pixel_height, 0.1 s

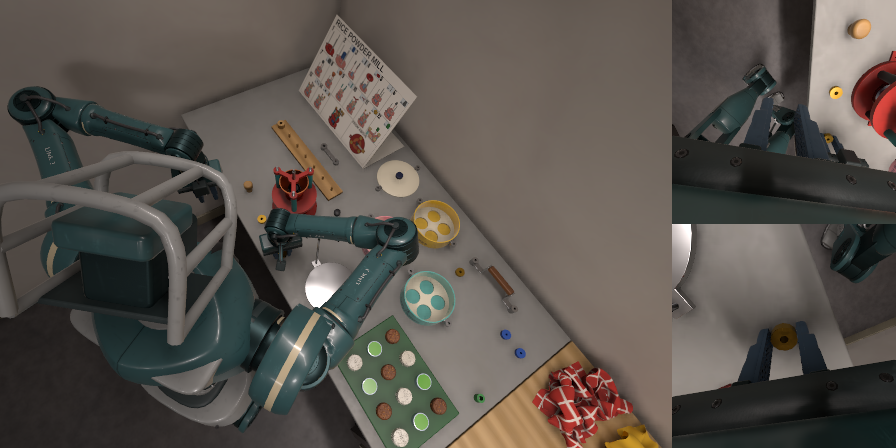R -71 1004 374, -1 100 0, -95 -1 -30, 27. L -265 838 467, 0 100 0, 95 0 31, 25. Base. Camera 1020, 8 90 43, 100 -9 0

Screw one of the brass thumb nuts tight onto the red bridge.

R281252022500500500473 L207195181500500500500 B500500500
